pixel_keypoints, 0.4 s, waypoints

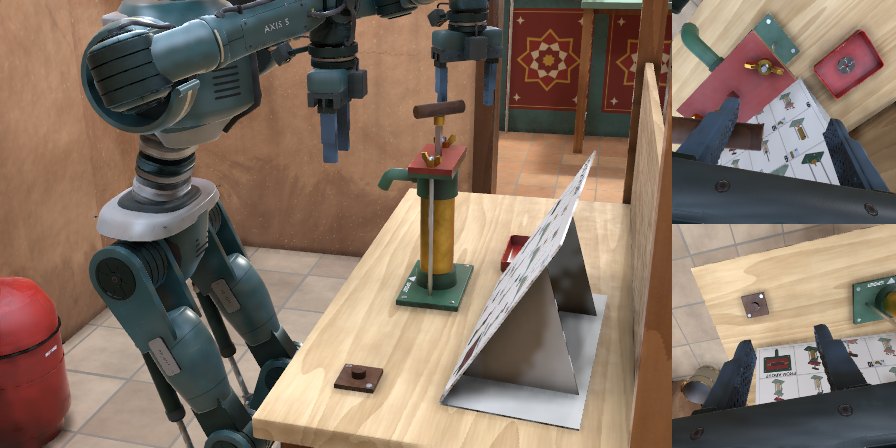R 1 -110 1231, 4 93 37, 27 -36 89, 53. L 224 -214 1462, 3 93 37, 95 -14 27, 76. Base. Camera 681, -3 -93 -37

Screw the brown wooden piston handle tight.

R497264500 L636219464658323466610332464 B500500500
